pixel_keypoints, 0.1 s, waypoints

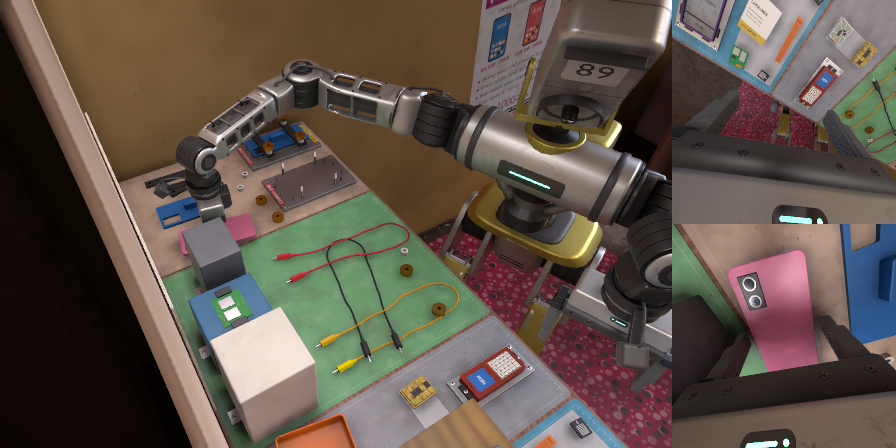R -263 15 1068, 0 70 72, -36 -67 65, 93. L 335 172 637, 1 70 71, -79 -44 43, 110. Base. Camera 794, -1 -70 -71

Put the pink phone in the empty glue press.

R370448500384529507376488493 L790612502 B500500500
